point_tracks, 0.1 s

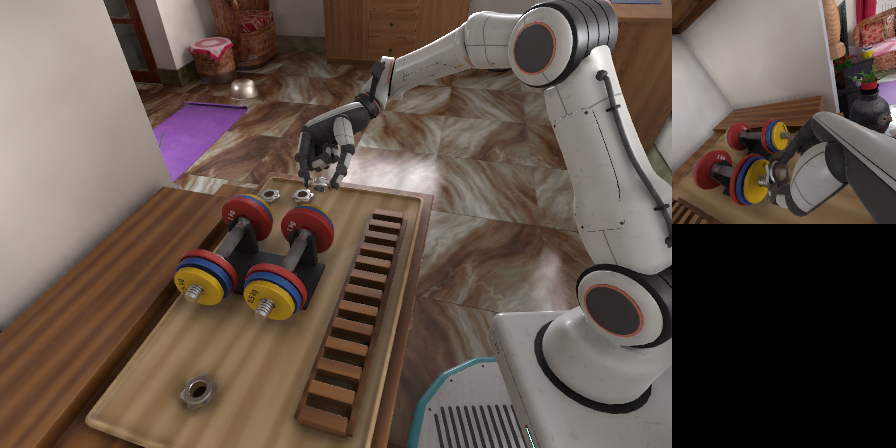R -35 -96 827, -11 97 -23, -97 -6 24, 24, tips 21 33 177, 21 92 178, 9 64 89, -14 61 79, -31 59 72. Base. Camera 596, -4 -76 -65
0: (325.5, 127.9, 0.855)
1: (328.6, 178.8, 0.822)
2: (309.2, 178.2, 0.833)
3: (0.021, 0.033, 0.177)
4: (0.021, 0.092, 0.178)
5: (0.009, 0.064, 0.089)
6: (-0.014, 0.061, 0.079)
7: (-0.031, 0.059, 0.072)
base: (0.000, 0.000, 0.000)

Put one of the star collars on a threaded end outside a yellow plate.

0: (327.3, 133.0, 0.869)
1: (324.6, 180.0, 0.823)
2: (312.0, 179.8, 0.832)
3: (0.022, 0.049, 0.174)
4: (0.024, 0.078, 0.174)
6: (-0.015, 0.061, 0.079)
7: (-0.030, 0.059, 0.073)
